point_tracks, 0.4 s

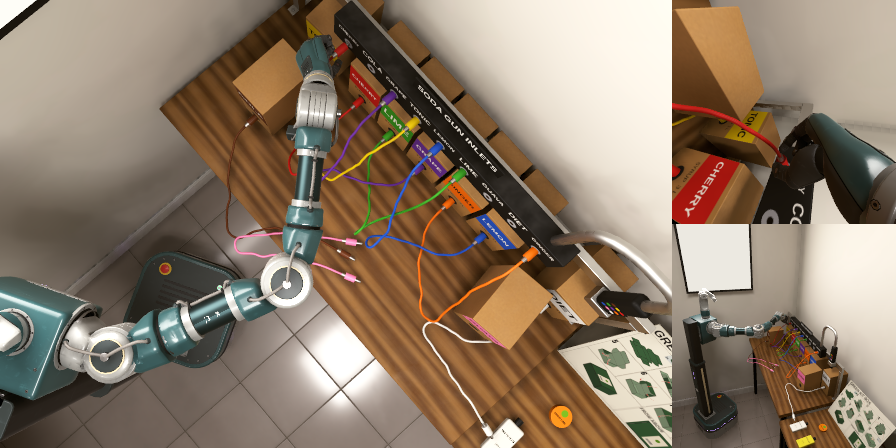R -9 -362 1096, 53 -41 74, -66 -75 6, 8, tips 15 30 124, 15 64 126, 6 43 74, -10 40 66, -21 39 59. Base. Camera 1338, 1 -9 -100
0: (298.4, 66.8, 1.007)
1: (335.1, 61.3, 1.095)
2: (326.5, 51.8, 1.096)
3: (0.015, 0.030, 0.124)
4: (0.015, 0.064, 0.126)
5: (0.006, 0.043, 0.074)
6: (-0.010, 0.040, 0.066)
7: (-0.021, 0.039, 0.059)
base: (0.000, 0.000, 0.000)

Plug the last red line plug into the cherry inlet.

0: (298.0, 65.9, 1.008)
1: (333.3, 59.2, 1.096)
2: (327.3, 52.5, 1.097)
3: (0.016, 0.042, 0.121)
4: (0.018, 0.048, 0.122)
5: (0.006, 0.043, 0.073)
6: (-0.010, 0.040, 0.065)
